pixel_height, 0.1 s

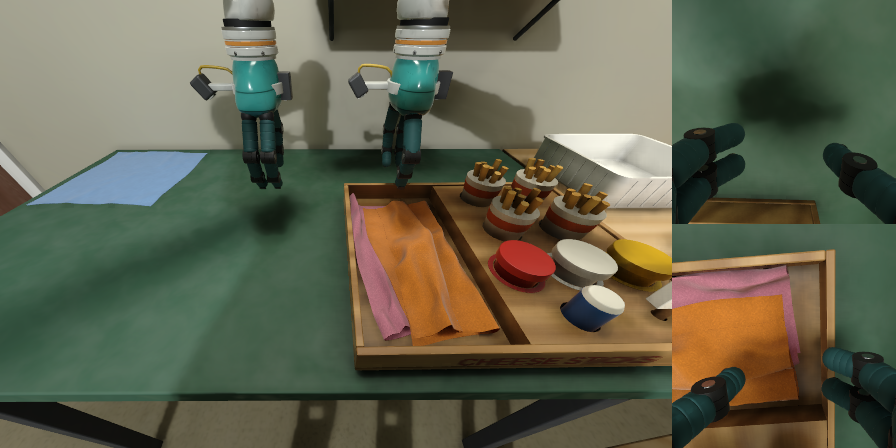R 99 176 351, 0 100 0, 1 0 100, 52, tips 0 -35 145, 12 34 147, -12 34 147. L -101 177 351, 0 100 0, 1 0 100, 53, tips 0 36 145, 12 -35 147, -12 -34 147. Base. Head 0 40. Camera 272, 0 64 76, 100 0 0

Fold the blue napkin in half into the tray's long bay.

R396167096500500500501t500499500i500499500m500500500 L273167095500500500499t500500500i500500500m500500500 B504524500 E500500
